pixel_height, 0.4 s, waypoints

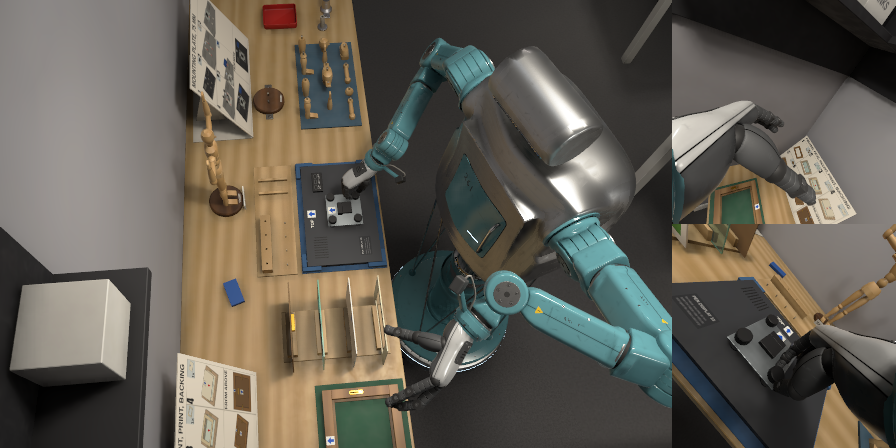R 95 1536 863, 2 100 1, -96 2 -29, 5, tips 8 33 124, 20 62 125, 7 44 70. L 118 982 225, -87 49 4, -1 -11 99, 96, tips 15 12 123, 21 -106 124, 4 -106 125. Base. Camera 1591, 2 90 44, 100 -3 0

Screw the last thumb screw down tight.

R355193055500500500507t509493500i495504500m500500500 L392365608500500500500 B500500500
